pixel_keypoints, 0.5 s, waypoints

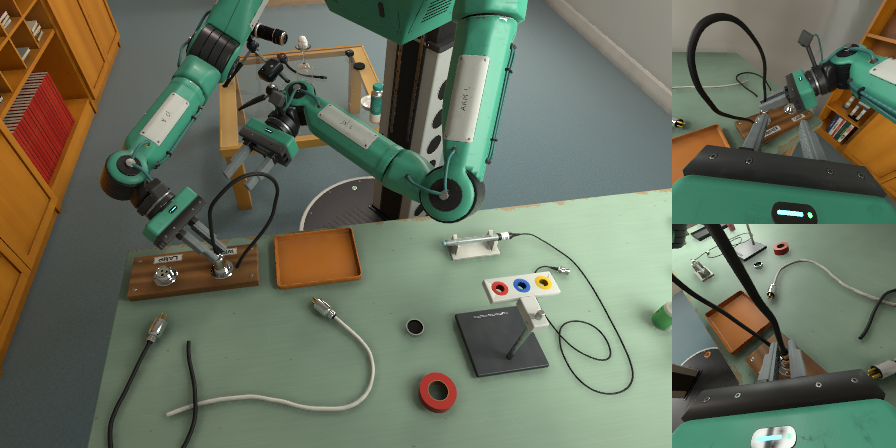R -227 52 812, 72 66 21, -47 68 -56, 14. L -189 -92 846, -55 78 -29, -82 -45 35, 46. Camera 731, 0 -65 -76

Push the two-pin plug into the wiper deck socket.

R329474499390519511368557487 L440363501391418500416438500
